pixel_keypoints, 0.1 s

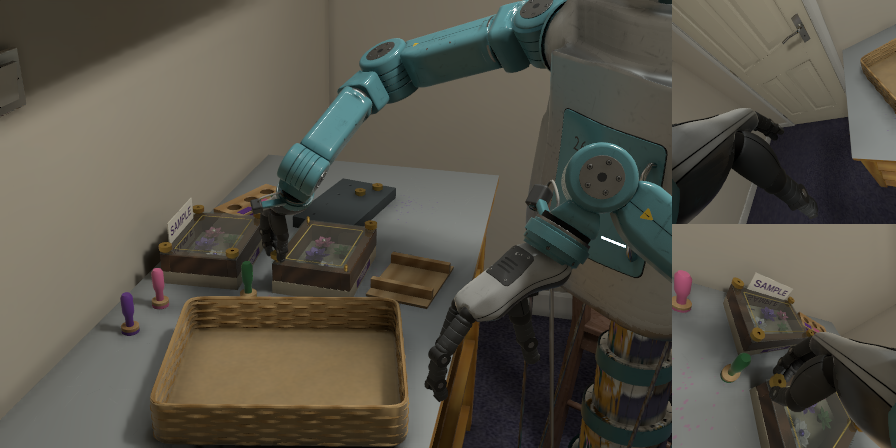R -108 51 1518, 1 91 41, -40 -37 84, 16, tips 15 32 123, 25 63 125, 6 64 125. L 153 148 848, 1 91 42, 90 -18 39, 96, tips 15 12 123, 21 -106 124, 4 -106 125. Base. Camera 1547, -1 -91 -42

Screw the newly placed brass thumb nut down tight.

R439449499439543504442535496t503518493i498489496m499492497 L655558500 B500500500
